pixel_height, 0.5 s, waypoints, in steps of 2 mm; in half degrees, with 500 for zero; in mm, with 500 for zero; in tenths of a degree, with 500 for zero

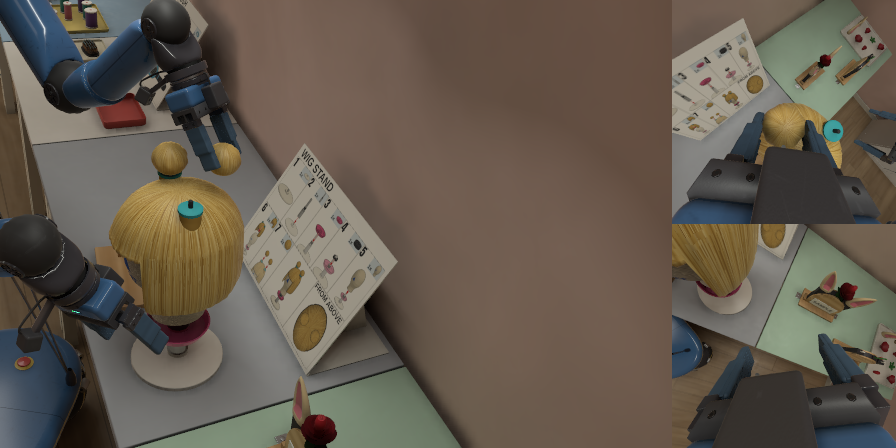R -179 777 705, 49 85 20, 81 -35 -48, 94. L -94 632 982, 47 83 -31, -42 -10 -90, 56. Base. Camera 1826, 9 60 79, 99 -15 0

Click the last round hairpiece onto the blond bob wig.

R131334525501500501500 L192173608509542494491 B500500500
